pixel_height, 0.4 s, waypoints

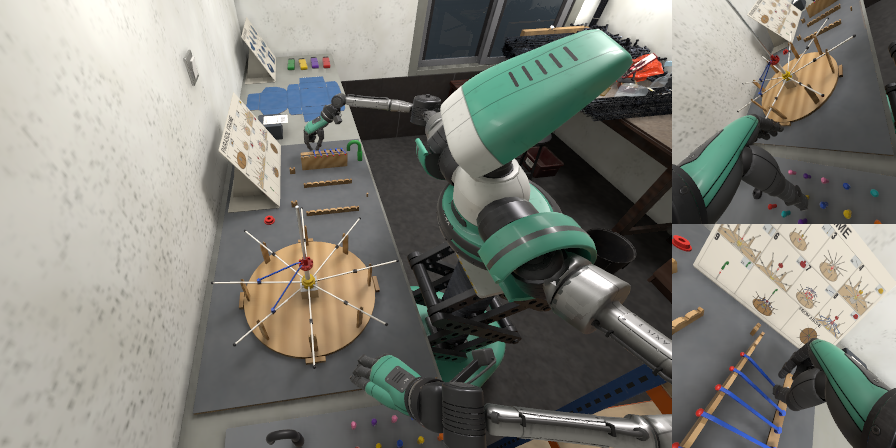R -109 753 1160, -5 100 0, -99 -5 -13, 3, tips 15 34 124, 16 60 125, 6 44 74, -10 40 66, -21 39 60. L 90 650 181, 0 100 -1, 68 -1 -73, 96, tips 15 12 123, 21 -106 124, 4 -106 125, -12 -107 122, -28 -104 102. Base. Camera 826, -1 73 69, 100 2 0

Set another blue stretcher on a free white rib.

R313150055499500501499t500500500i499500501m500500500r500499500l500499500 L390388177 B500500500
